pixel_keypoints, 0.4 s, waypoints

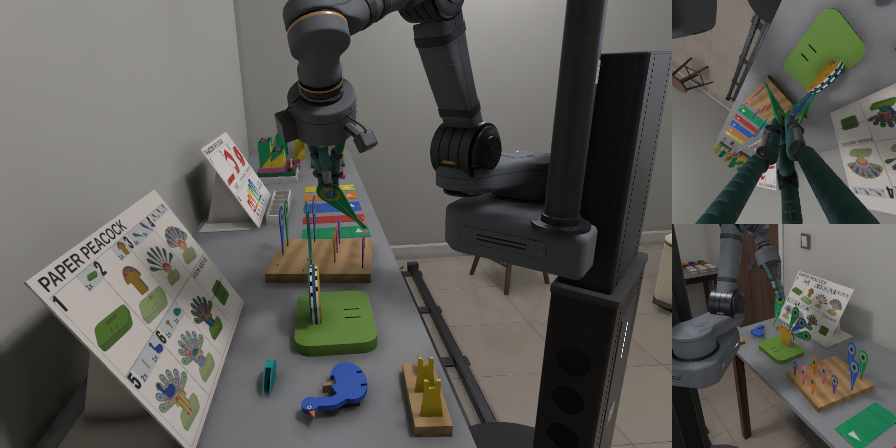R -14 -66 815, 4 62 78, -4 78 -62, 8. Base. Camera 476, -4 -95 -32

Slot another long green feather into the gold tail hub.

R487381358487460374494473378 B500500500
